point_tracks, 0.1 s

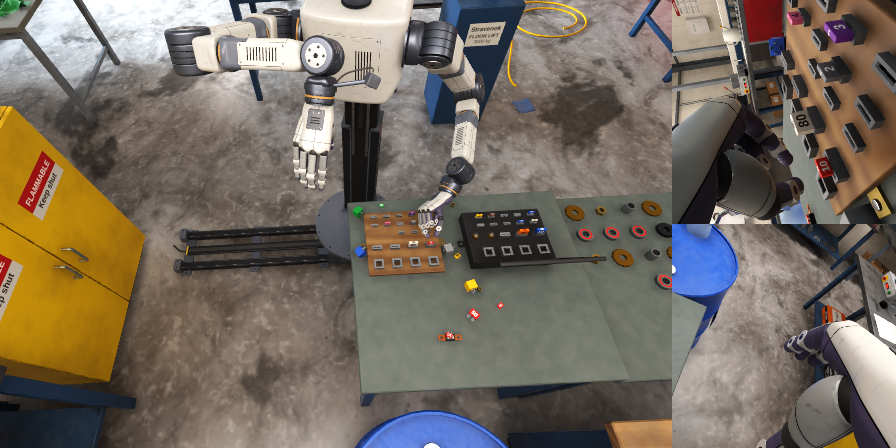R -25 -132 819, 4 50 86, -22 85 -48, 96, tips 15 -12 123, 21 106 124, 4 106 125, -13 107 122, -28 104 102. L 314 32 1204, 10 99 9, 99 -10 5, 5, tips 15 -33 124, 15 -61 125, 7 -44 75, -9 -40 66, -21 -39 59. Base. Camera 2019, -4 -50 -86
0: (319.5, 124.3, 0.715)
1: (329.4, 144.5, 0.847)
2: (317.4, 184.5, 0.791)
3: (0.015, -0.012, 0.123)
4: (0.021, 0.106, 0.124)
5: (0.004, 0.106, 0.125)
6: (-0.013, 0.107, 0.122)
7: (-0.028, 0.104, 0.102)
10: (427.9, 196.2, 1.193)
11: (434.4, 232.2, 1.204)
12: (427.0, 233.0, 1.203)
13: (0.015, -0.033, 0.124)
14: (0.015, -0.061, 0.125)
15: (0.007, -0.044, 0.075)
16: (-0.009, -0.040, 0.066)
17: (-0.021, -0.039, 0.059)
base: (0.000, 0.000, 0.000)

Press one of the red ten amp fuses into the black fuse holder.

10: (428.5, 196.2, 1.189)
11: (434.9, 232.2, 1.204)
12: (427.1, 233.1, 1.201)
13: (0.015, -0.031, 0.124)
14: (0.015, -0.062, 0.125)
17: (-0.021, -0.039, 0.060)
